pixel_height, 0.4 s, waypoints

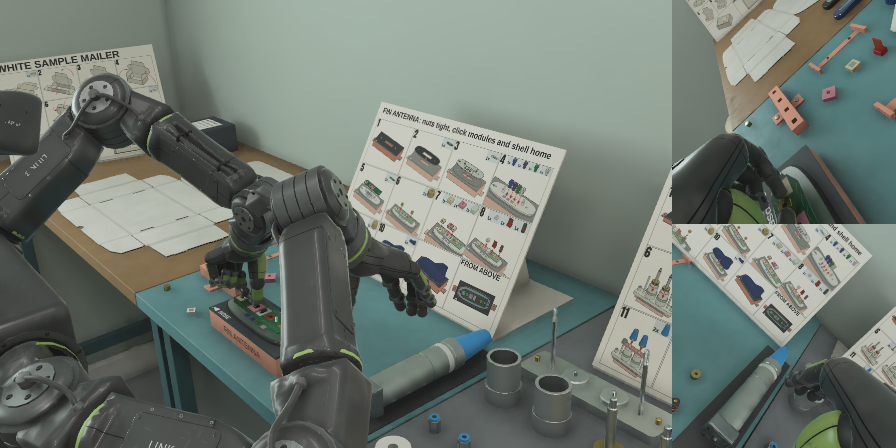R 16 489 824, 0 100 1, 69 -1 73, 96, tips 15 -12 123, 21 106 124, 4 106 125, -13 107 122, -28 104 102. L -174 587 1076, -3 100 -1, 54 1 -84, 2, tips 18 -34 106, 18 -58 108, 7 -43 69, -9 -40 61, -21 -40 55. Base. Camera 641, -2 40 92, 100 6 0

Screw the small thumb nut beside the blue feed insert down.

R372322153t500500500 L247299054497595498498t500492497i501508496m500500496r500500496l500499497 B500500500
